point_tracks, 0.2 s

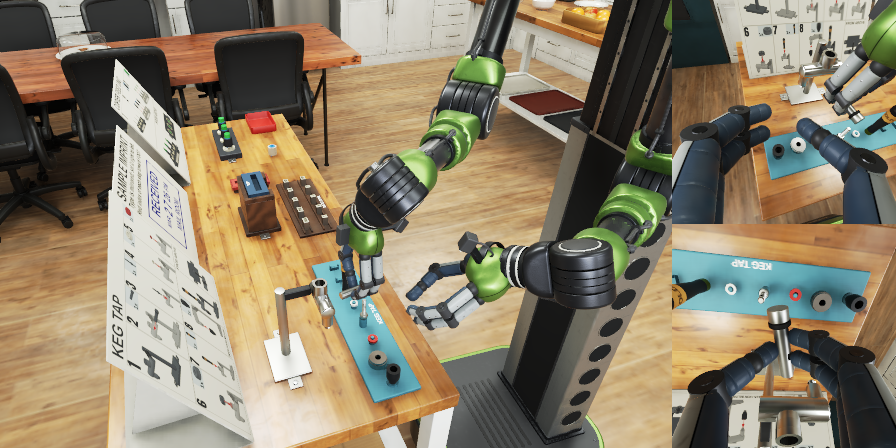R 37 109 873, -5 86 51, 49 47 -73, 9, tips 0 -14 144, 12 12 147, -12 12 146. L 126 121 757, -84 45 31, -1 -58 82, 23, tips 0 21 146, 12 -20 146, -12 -20 146. Base. Camera 735, -1 -82 -57
0: (361.3, 227.1, 0.811)
1: (351.9, 280.6, 0.883)
2: (360.4, 289.7, 0.862)
3: (0.000, -0.014, 0.144)
4: (0.012, 0.012, 0.147)
5: (-0.012, 0.012, 0.146)
10: (490.7, 269.5, 0.720)
11: (415.2, 292.5, 0.775)
12: (419.3, 312.5, 0.739)
13: (0.000, 0.021, 0.146)
14: (0.012, -0.020, 0.146)
15: (-0.012, -0.020, 0.146)
base: (0.000, 0.000, 0.000)

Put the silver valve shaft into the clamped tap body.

0: (361.4, 224.7, 0.812)
1: (349.5, 277.4, 0.884)
2: (356.7, 283.7, 0.872)
3: (0.000, -0.005, 0.141)
4: (0.012, 0.004, 0.144)
5: (-0.012, 0.006, 0.143)
10: (490.9, 269.3, 0.720)
11: (415.3, 292.2, 0.775)
12: (419.4, 312.3, 0.739)
13: (0.000, 0.021, 0.145)
14: (0.012, -0.020, 0.147)
15: (-0.012, -0.020, 0.147)
